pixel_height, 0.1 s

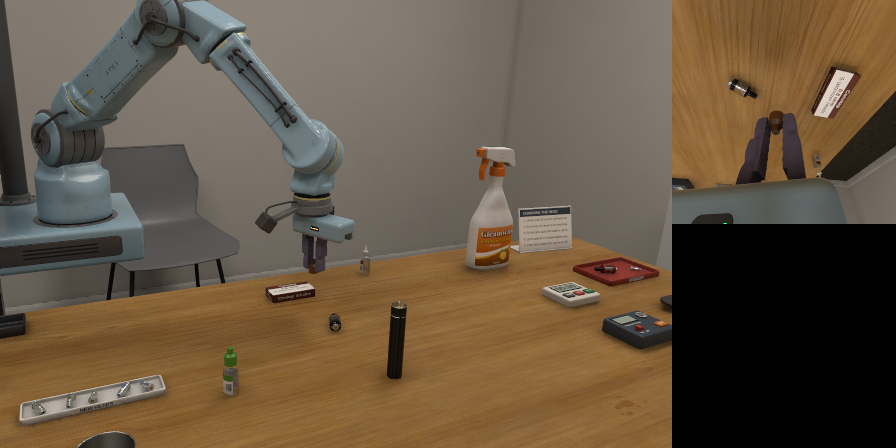R -32 333 910, 0 100 1, -79 0 62, 15. Camera 431, 1 28 96, 100 -3 0

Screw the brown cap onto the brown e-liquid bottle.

R324247107500445500485
